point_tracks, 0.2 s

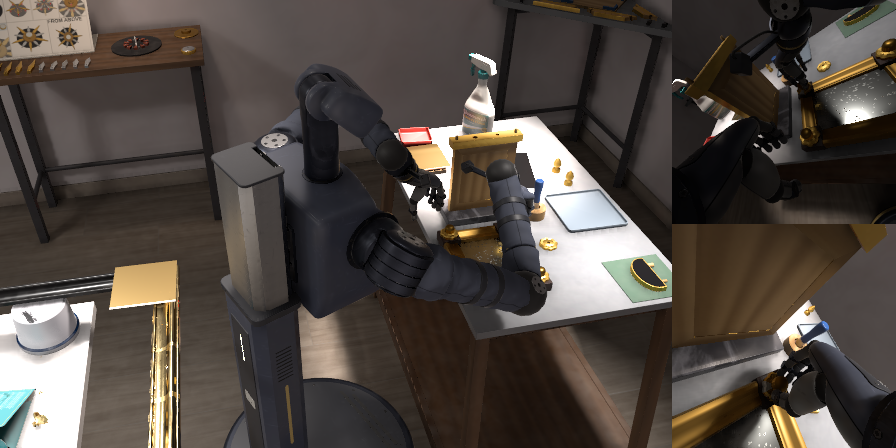R 447 -14 1799, 2 80 60, 63 -47 61, 18, tips 15 30 124, 21 64 125, 4 62 125, -12 61 122, -27 63 109. L 229 -34 1751, 2 80 60, -83 35 -43, 58, tips 15 -10 124, 21 -84 126, 4 -83 125, -12 -84 122, -28 -86 109. Base. Camera 1887, -2 -80 -60
0: (511.8, 178.9, 1.728)
1: (502.3, 220.9, 1.787)
2: (509.2, 214.2, 1.811)
3: (0.015, 0.030, 0.124)
4: (0.021, 0.064, 0.125)
5: (0.004, 0.062, 0.125)
6: (-0.012, 0.061, 0.122)
7: (-0.027, 0.063, 0.109)
10: (427.8, 169.8, 1.679)
11: (413.0, 214.9, 1.734)
12: (436.8, 204.4, 1.768)
13: (0.015, -0.010, 0.124)
14: (0.021, -0.084, 0.126)
15: (0.004, -0.083, 0.125)
16: (-0.012, -0.084, 0.122)
17: (-0.028, -0.086, 0.109)
base: (0.000, 0.000, 0.000)

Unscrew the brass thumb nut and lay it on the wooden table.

0: (512.4, 179.3, 1.727)
1: (506.0, 220.1, 1.790)
2: (506.3, 215.3, 1.807)
3: (0.016, 0.044, 0.120)
4: (0.021, 0.056, 0.123)
5: (0.004, 0.059, 0.124)
6: (-0.012, 0.059, 0.122)
7: (-0.028, 0.061, 0.109)
10: (428.1, 169.9, 1.678)
11: (413.3, 215.0, 1.734)
12: (437.0, 204.5, 1.768)
